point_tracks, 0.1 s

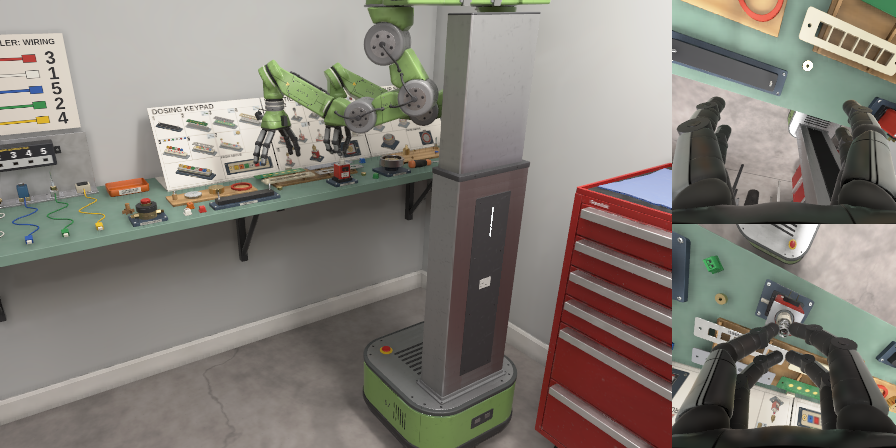R 6 -258 1814, 1 93 38, -56 32 -77, 9, tips 18 -12 146, 18 13 146, -18 9 145, -18 -9 145. L -189 -219 1664, 1 93 37, 67 -28 68, 126, tips 18 74 147, 18 -74 147, -18 -74 147, -18 74 147. Base. Camera 1407, -1 -93 -38
0: (336.5, 115.7, 1.769)
1: (339.1, 149.0, 1.825)
2: (334.5, 150.8, 1.803)
3: (0.018, -0.012, 0.146)
4: (0.018, 0.013, 0.146)
5: (-0.018, 0.009, 0.145)
6: (-0.018, -0.009, 0.145)
10: (274.5, 118.0, 1.620)
11: (293.1, 151.0, 1.714)
12: (259.1, 159.7, 1.614)
13: (0.018, 0.074, 0.147)
14: (0.018, -0.074, 0.147)
15: (-0.018, -0.074, 0.147)
16: (-0.018, 0.074, 0.147)
base: (0.000, 0.000, 0.000)

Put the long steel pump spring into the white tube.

0: (336.6, 117.8, 1.770)
1: (338.5, 151.3, 1.823)
2: (335.4, 152.5, 1.808)
3: (0.018, -0.010, 0.145)
4: (0.018, 0.010, 0.145)
6: (-0.018, -0.009, 0.144)
10: (274.5, 117.9, 1.620)
11: (293.1, 151.0, 1.714)
12: (259.1, 159.6, 1.614)
